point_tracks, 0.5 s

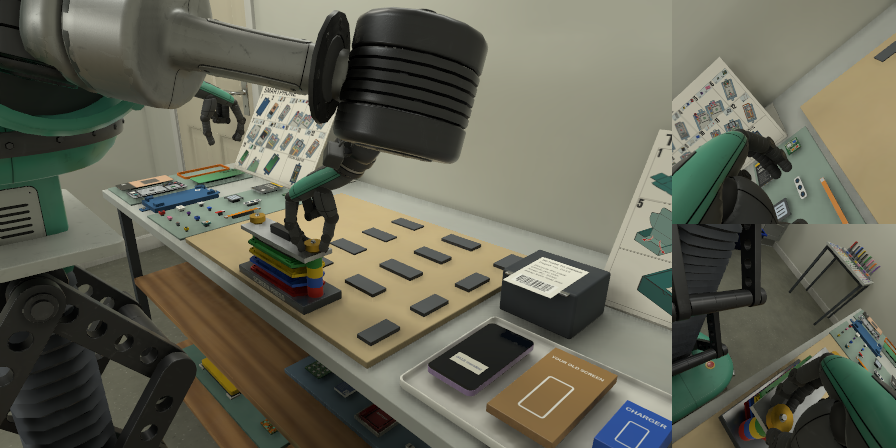R -37 30 787, 4 93 37, -90 -13 42, 19, tips 15 29 124, 24 62 126, 5 64 125, -10 43 56, -22 42 51. L -261 -203 1156, 3 93 36, -77 25 -58, 50, tips 15 -14 124, 23 -79 125, 6 -79 125, -10 -41 66, -22 -39 60. Base. Camera 437, -3 -93 -37
0: (307.3, 168.4, 0.742)
1: (322.9, 243.3, 0.778)
2: (301.2, 239.8, 0.795)
3: (0.015, 0.029, 0.124)
4: (0.024, 0.062, 0.126)
5: (0.005, 0.064, 0.125)
6: (-0.010, 0.043, 0.056)
7: (-0.022, 0.042, 0.051)
10: (217.3, 83.1, 1.113)
11: (209.5, 138.5, 1.136)
12: (236.7, 134.1, 1.176)
13: (0.015, -0.014, 0.124)
14: (0.023, -0.079, 0.125)
15: (0.006, -0.079, 0.125)
16: (-0.010, -0.041, 0.066)
17: (-0.022, -0.039, 0.060)
base: (0.000, 0.000, 0.000)

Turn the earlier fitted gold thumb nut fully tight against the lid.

0: (307.1, 168.5, 0.743)
1: (318.4, 242.6, 0.782)
2: (305.0, 240.5, 0.792)
3: (0.025, 0.061, 0.111)
4: (0.021, 0.045, 0.119)
5: (0.005, 0.049, 0.118)
6: (-0.011, 0.043, 0.056)
7: (-0.021, 0.041, 0.052)
10: (217.5, 83.3, 1.114)
11: (209.7, 138.7, 1.137)
12: (236.8, 134.3, 1.177)
